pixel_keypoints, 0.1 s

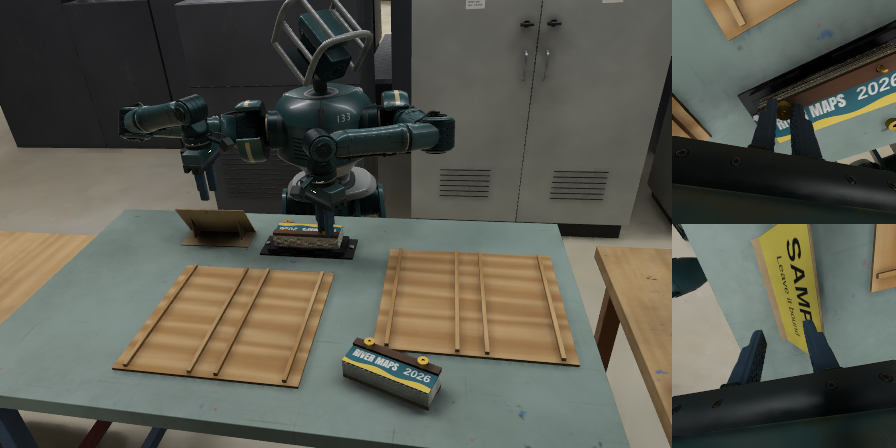R -320 -83 1298, 7 86 50, -19 51 -84, 42. L -24 11 1212, 6 86 50, -65 -35 67, 16. Base. Camera 696, -7 -86 -51

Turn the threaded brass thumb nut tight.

R363383500 L485438499487504495492508504 B500500500
